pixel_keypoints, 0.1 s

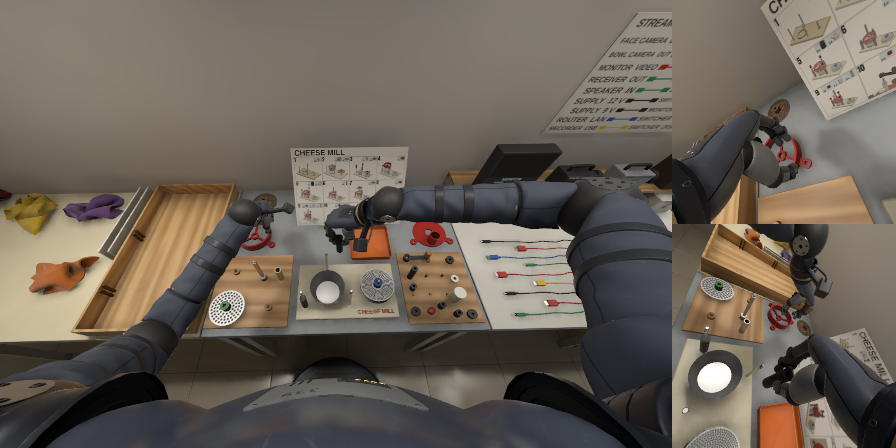R 9 46 653, 0 58 81, -89 -37 26, 11, tips 14 33 124, 24 58 126, 6 60 125, -10 43 56, -22 42 51. L -223 4 774, 0 58 81, 20 80 -57, 35, tips 15 -22 124, 24 -72 125, 6 -72 125, -10 -40 66, -22 -39 59. Base. Head 0 54. Camera 1625, 0 -58 -81

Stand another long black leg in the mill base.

R490486513494526515487522510t502515495i498491497m500493497r500499500l500500500 L411463540423508533420487537t500500500r500500499l501500500 B500500500
